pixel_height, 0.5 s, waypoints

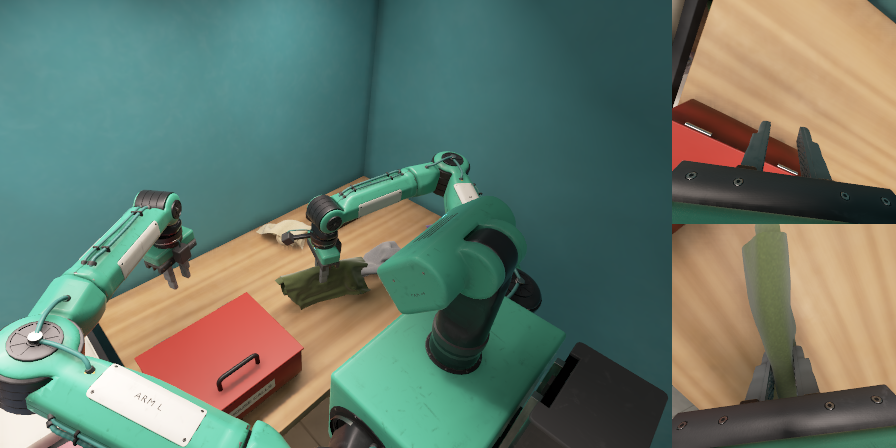R -14 752 758, -4 100 4, -39 -5 92, 20. L -352 688 669, 0 100 1, 44 -1 90, 31. Base. Camera 841, 2 61 79, 100 -3 0

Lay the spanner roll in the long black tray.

R336223115513481509494 L179277153 B500500500
